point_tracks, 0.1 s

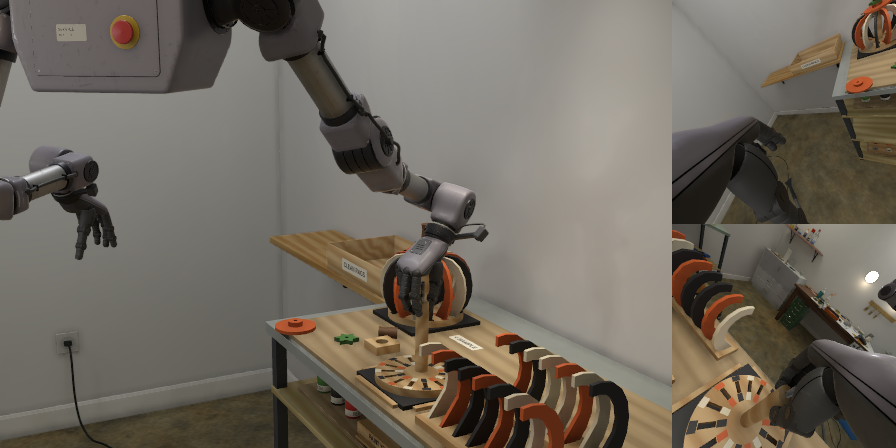R 173 166 1680, 0 98 21, -76 14 -63, 19, tips 15 29 124, 22 64 126, 5 63 126, -11 40 64, -27 37 58. L -524 52 1826, 0 98 21, -29 21 -93, 96, tips 15 12 123, 26 -105 124, 5 -106 125, -16 -106 122, -40 -102 103. Base. Camera 697, 0 -98 -21
0: (422.9, 247.9, 1.655)
1: (428.5, 304.3, 1.693)
2: (414.8, 308.3, 1.668)
3: (0.015, 0.029, 0.124)
4: (0.022, 0.064, 0.126)
5: (0.005, 0.063, 0.126)
6: (-0.011, 0.040, 0.064)
7: (-0.027, 0.037, 0.058)
10: (90.1, 192.4, 1.801)
11: (78.5, 253.2, 1.772)
12: (108.3, 240.8, 1.880)
13: (0.015, 0.012, 0.123)
14: (0.026, -0.105, 0.124)
15: (0.005, -0.106, 0.125)
16: (-0.016, -0.106, 0.122)
17: (-0.040, -0.102, 0.103)
base: (0.000, 0.000, 0.000)

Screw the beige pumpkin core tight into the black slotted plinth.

0: (423.0, 247.5, 1.654)
1: (426.6, 304.8, 1.686)
2: (416.8, 306.8, 1.674)
3: (0.015, 0.040, 0.122)
4: (0.021, 0.055, 0.124)
5: (0.005, 0.060, 0.124)
6: (-0.011, 0.040, 0.061)
7: (-0.027, 0.037, 0.056)
10: (90.2, 192.4, 1.801)
11: (78.5, 253.2, 1.772)
12: (108.4, 240.8, 1.880)
